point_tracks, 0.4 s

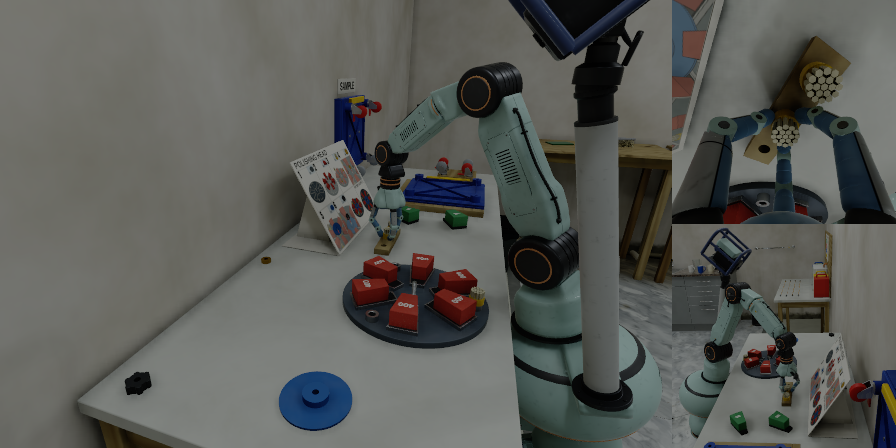R 161 29 1207, 1 93 36, 94 11 -31, 27, tips 0 -21 147, 20 11 147, -19 11 147. Base. Camera 499, 0 -93 -36
0: (388.6, 195.4, 1.163)
1: (379.5, 231.4, 1.214)
2: (394.5, 233.2, 1.200)
3: (0.000, -0.021, 0.147)
4: (0.020, 0.011, 0.147)
5: (-0.019, 0.011, 0.147)
base: (0.000, 0.000, 0.000)

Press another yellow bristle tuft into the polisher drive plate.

0: (388.8, 189.5, 1.154)
1: (382.4, 226.5, 1.202)
2: (392.1, 227.5, 1.193)
3: (0.000, 0.002, 0.133)
4: (-0.009, -0.005, 0.127)
5: (0.010, -0.006, 0.127)
